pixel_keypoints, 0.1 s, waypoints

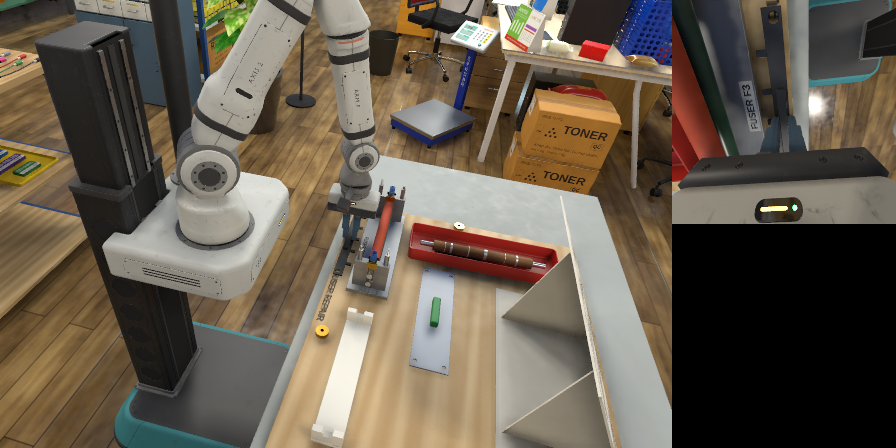R 34 22 1097, -7 77 63, -97 -21 15, 11. Base. Camera 733, 7 -77 -63

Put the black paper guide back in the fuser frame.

R519434481518499483510496482
